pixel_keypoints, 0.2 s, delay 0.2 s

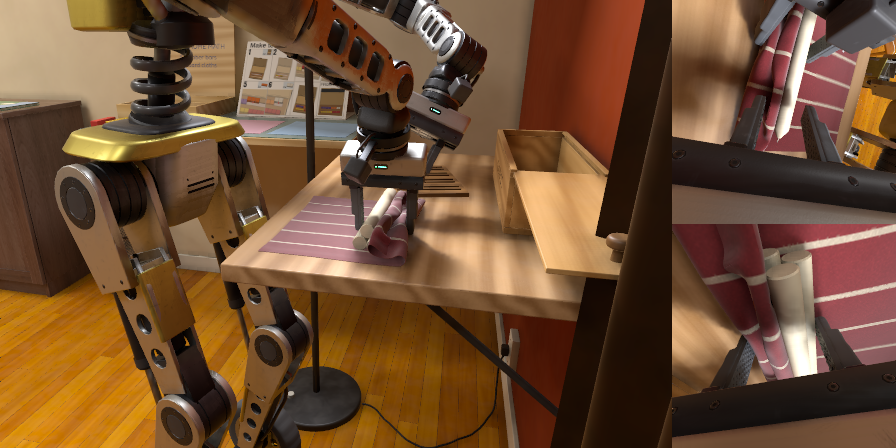R 72 -2 723, 7 81 58, -97 -8 23, 64. L 107 -77 778, -44 90 1, -89 -44 8, 40. Base. Camera 271, -1 -94 -35

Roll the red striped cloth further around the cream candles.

R546387500575500501522493499 L609338500553418499585447503 B500500500
